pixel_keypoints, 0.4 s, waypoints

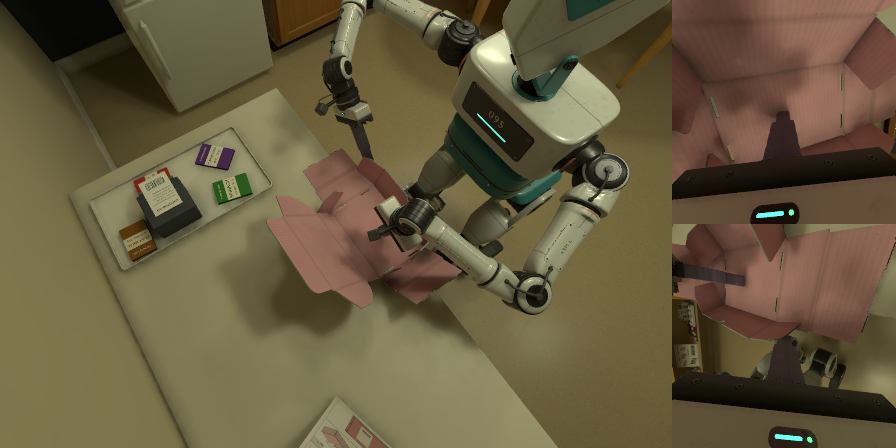R 93 -188 1141, 35 78 52, -44 -35 83, 0. L 123 21 1089, -19 14 97, -53 -84 2, 0. Base. Camera 1808, 1 -38 -92

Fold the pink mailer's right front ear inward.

R515370467529427477523422482 L557504511541507510545516510 B500500500
